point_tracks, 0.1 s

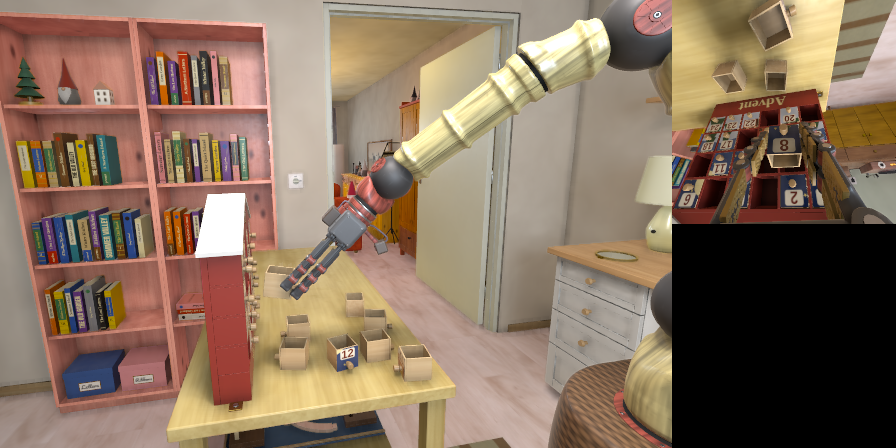R -80 113 728, -67 73 13, 3 20 -98, 49. Base. Camera 448, -2 -98 -19
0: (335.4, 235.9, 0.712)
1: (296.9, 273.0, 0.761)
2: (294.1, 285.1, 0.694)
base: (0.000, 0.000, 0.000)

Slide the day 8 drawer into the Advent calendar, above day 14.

0: (331.6, 236.4, 0.708)
1: (292.9, 274.1, 0.755)
2: (290.1, 285.2, 0.693)
